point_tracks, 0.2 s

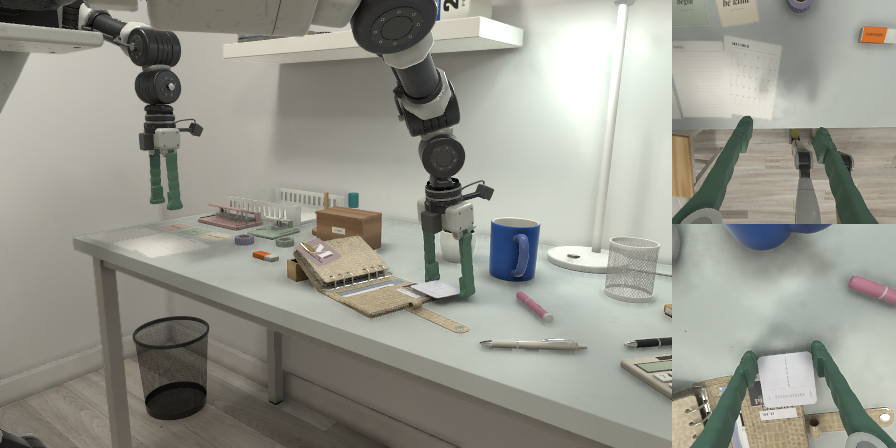R 214 109 995, 13 93 35, 57 22 -79, 72. L -387 -54 1197, 0 98 22, 65 17 -74, 83. Camera 346, 0 -98 -22
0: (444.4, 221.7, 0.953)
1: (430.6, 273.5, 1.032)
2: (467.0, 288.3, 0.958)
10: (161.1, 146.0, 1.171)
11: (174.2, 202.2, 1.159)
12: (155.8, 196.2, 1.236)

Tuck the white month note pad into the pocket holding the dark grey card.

0: (445.1, 218.9, 0.966)
1: (433.9, 270.5, 1.043)
2: (468.5, 283.5, 0.974)
10: (160.9, 145.9, 1.171)
11: (174.0, 202.2, 1.159)
12: (155.7, 196.1, 1.235)
